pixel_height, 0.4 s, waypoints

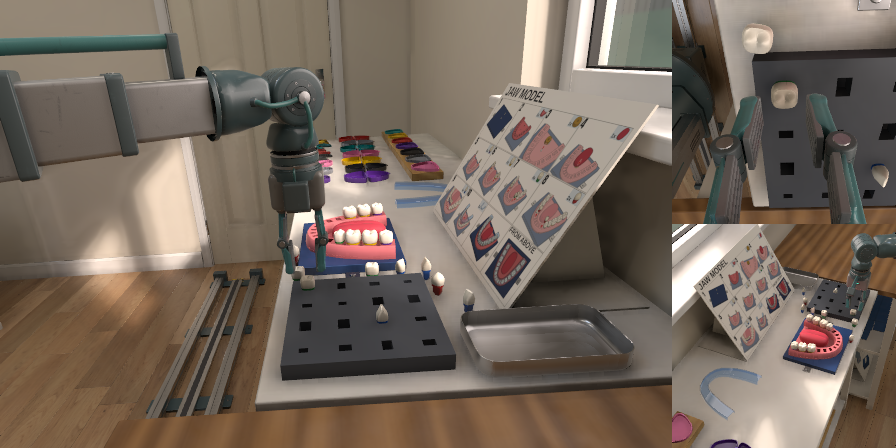R -62 271 569, 0 100 0, 100 0 3, 31. Base. Camera 338, -2 36 93, 100 6 0

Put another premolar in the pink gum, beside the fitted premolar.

R306274043500501500500
